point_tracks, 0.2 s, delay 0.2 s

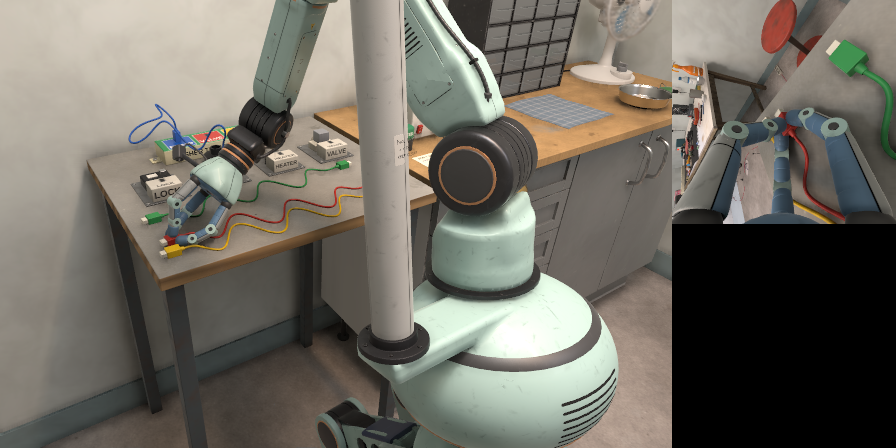R -272 16 918, -59 79 -18, 41 48 77, 7, tips 0 -5 143, 14 3 146, -14 5 146. Base. Camera 1317, 3 -86 -52
0: (219.2, 177.7, 0.939)
1: (169.8, 228.7, 0.907)
2: (180.1, 236.1, 0.928)
3: (0.000, -0.005, 0.143)
4: (0.014, 0.003, 0.146)
5: (-0.014, 0.005, 0.146)
base: (0.000, 0.000, 0.000)

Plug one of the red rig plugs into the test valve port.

0: (219.0, 176.1, 0.937)
1: (170.9, 228.1, 0.908)
2: (178.5, 233.6, 0.924)
3: (0.000, 0.002, 0.138)
4: (-0.006, -0.004, 0.134)
5: (0.006, -0.003, 0.134)
